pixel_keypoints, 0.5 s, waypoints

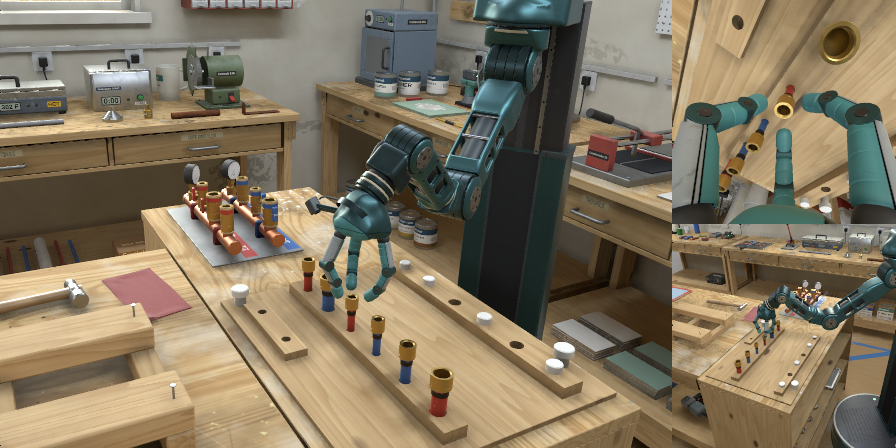R 28 104 1059, -12 96 24, 83 -3 56, 40, tips 0 -28 152, 25 14 152, -25 14 152. Base. Camera 594, 3 -93 -37

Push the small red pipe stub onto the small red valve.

R524506506504612510525609501t500510500i494497500m508495500 B500500500
